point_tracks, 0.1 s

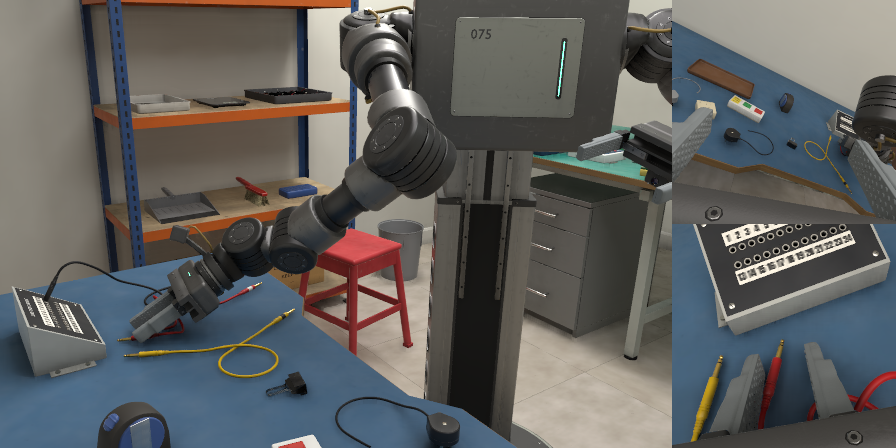R -301 159 960, -79 59 -16, -39 -28 88, 34. L 366 -67 794, -87 27 -40, -48 -51 71, 110. Camera 1265, 1 -95 -31
0: (204.4, 279.5, 0.980)
1: (142.1, 333.8, 0.937)
2: (138.1, 318.9, 0.984)
10: (682.9, 149.4, 0.842)
11: (582.5, 149.2, 0.840)
12: (665.7, 194.8, 0.747)

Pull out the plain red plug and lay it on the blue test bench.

0: (203.3, 267.0, 0.973)
1: (142.3, 324.7, 0.924)
2: (136.8, 305.9, 0.985)
10: (682.9, 149.4, 0.842)
11: (582.5, 149.2, 0.840)
12: (665.7, 194.7, 0.747)
